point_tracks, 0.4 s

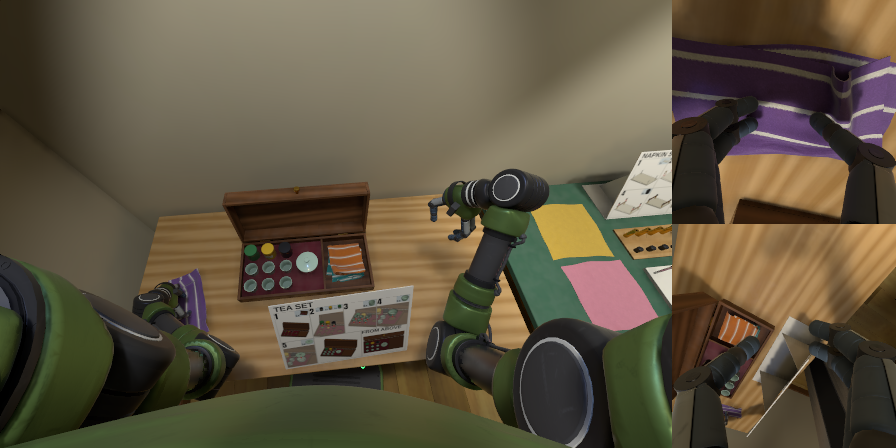R 293 4 720, 0 50 87, 67 65 -37, 49, tips 0 -33 145, 12 33 147, -12 33 147. L -560 296 986, 0 49 87, -37 -81 46, 51, tips 0 35 145, 12 -33 146, -12 -34 147. Base. Head 3 60. Camera 1030, 0 -50 -87
0: (462.1, 198.7, 0.616)
1: (433.4, 216.2, 0.733)
2: (454.3, 232.8, 0.707)
3: (0.000, -0.033, 0.145)
4: (0.012, 0.033, 0.147)
5: (-0.012, 0.033, 0.147)
10: (165.0, 294.8, 0.881)
11: (182.0, 294.3, 1.002)
12: (184.1, 312.6, 0.970)
13: (0.000, 0.035, 0.145)
14: (0.012, -0.033, 0.146)
15: (-0.012, -0.034, 0.147)
base: (0.000, 0.000, 0.000)
head: (0.051, 1.051)

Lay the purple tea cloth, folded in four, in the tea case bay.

10: (166.9, 295.7, 0.891)
11: (183.4, 295.1, 1.011)
12: (185.7, 313.2, 0.979)
head: (0.052, 1.050)
